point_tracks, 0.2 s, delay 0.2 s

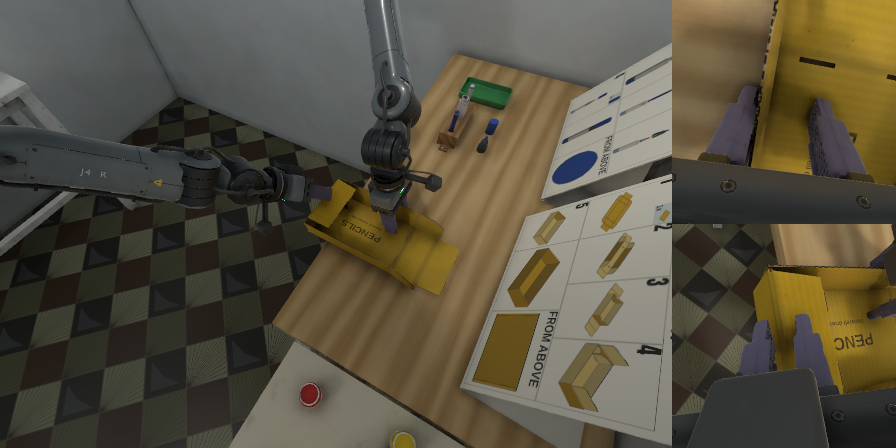R -32 -69 732, 68 5 73, 72 14 -68, 20. L 139 -10 744, 24 61 75, -52 74 -43, 43. Base. Camera 1445, -4 -54 -84
0: (278.2, 185.5, 0.644)
1: (315.1, 191.8, 0.745)
2: (327.3, 193.0, 0.718)
10: (389.0, 182.0, 0.654)
11: (389.0, 229.0, 0.731)
12: (401.0, 208.8, 0.758)
base: (0.000, 0.000, 0.000)

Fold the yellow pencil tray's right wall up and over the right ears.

0: (281.1, 186.6, 0.647)
1: (316.9, 193.0, 0.749)
2: (329.0, 194.4, 0.723)
10: (388.0, 182.5, 0.656)
11: (388.7, 229.1, 0.733)
12: (400.5, 208.8, 0.760)
base: (0.000, 0.000, 0.001)
